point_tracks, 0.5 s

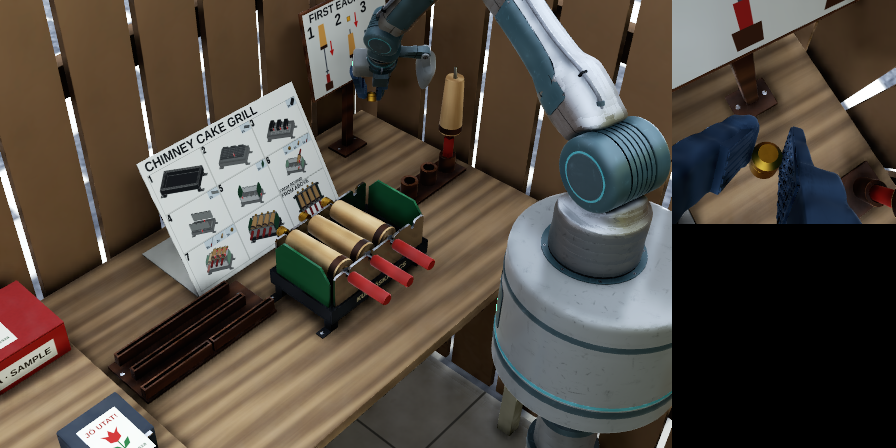R 92 -300 2072, -3 36 93, 100 3 2, 21. Base. Camera 1325, 0 -76 -65
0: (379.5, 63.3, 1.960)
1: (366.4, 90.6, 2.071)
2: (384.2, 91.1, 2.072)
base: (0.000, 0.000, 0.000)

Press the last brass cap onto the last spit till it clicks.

0: (386.7, 47.0, 1.928)
1: (392.0, 74.7, 2.040)
2: (400.8, 75.9, 2.034)
